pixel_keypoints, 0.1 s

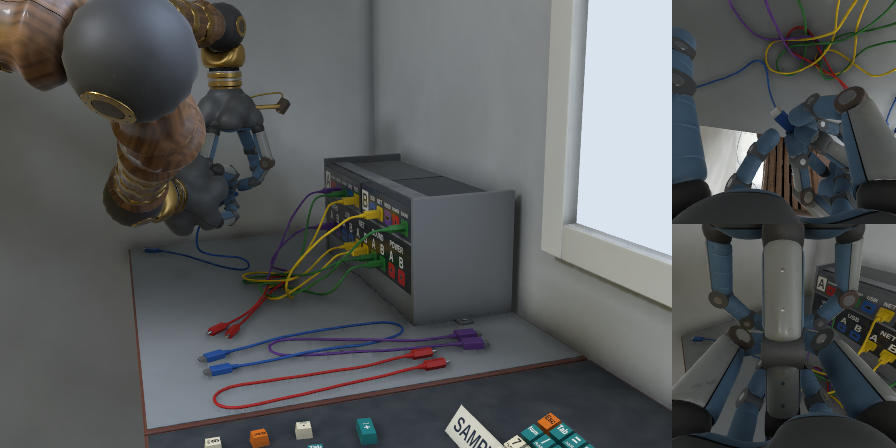R -197 -52 1244, 29 -5 96, 66 73 -16, 3, tips 0 -12 177, 10 0 178, 0 11 177, -12 0 178. L -188 -62 1274, 3 97 23, 96 4 -29, 23, tips 0 21 163, 126 0 172, 0 -21 162, -132 0 169. Base. Camera 1209, -3 -97 -23

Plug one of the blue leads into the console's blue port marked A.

R355455500385449500391459500t500504498i492500496m500494496r509500495 L393330505410430505386429506t500500500i516500488m500499500r491500493 B500500500
